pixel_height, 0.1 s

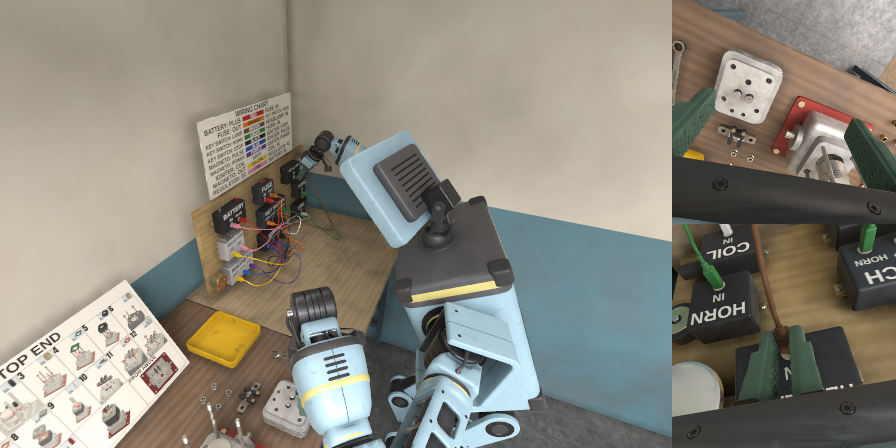R -135 601 1384, -50 84 19, -37 -1 -93, 11. L -25 642 426, 0 100 0, -19 0 -98, 110. Base. Camera 870, 2 52 85, 100 -4 0

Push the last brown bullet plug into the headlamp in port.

R299175272501500501489 L311381229
